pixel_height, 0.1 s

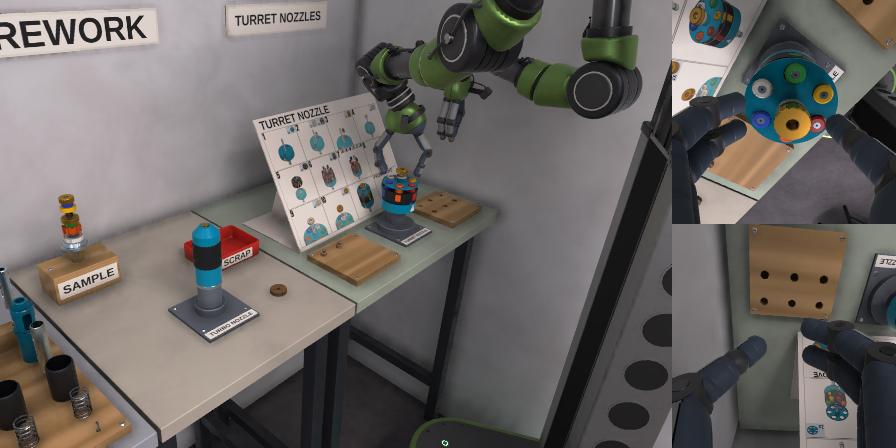R 312 398 1299, 0 100 0, -53 0 -85, 26, tips 0 -22 146, 12 21 147, -12 21 146. L 173 443 1150, 0 100 0, 98 0 -20, 60, tips 0 41 145, 12 -36 146, -12 -36 147. Base. Camera 602, 3 46 89, 100 -6 0

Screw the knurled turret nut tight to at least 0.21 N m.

R450132203t500499500i500500501m500499500 L397167159500477501501t500499500i500499500m500499500 B500500500
